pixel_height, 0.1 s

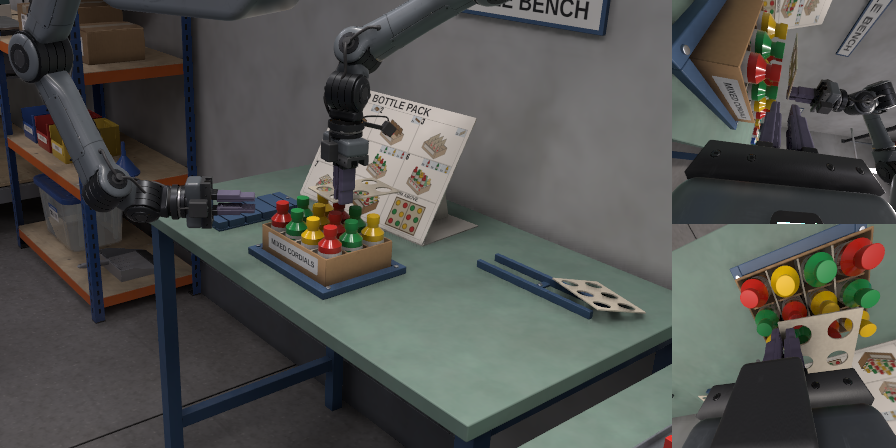R 28 544 1516, -1 100 -2, -50 1 86, 7. L -159 571 1543, 100 0 4, 0 -100 0, 14. Base. Camera 704, 1 37 93, 100 -3 0

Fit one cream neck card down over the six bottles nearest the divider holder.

R318198156501488499498 L248202133 B500500500
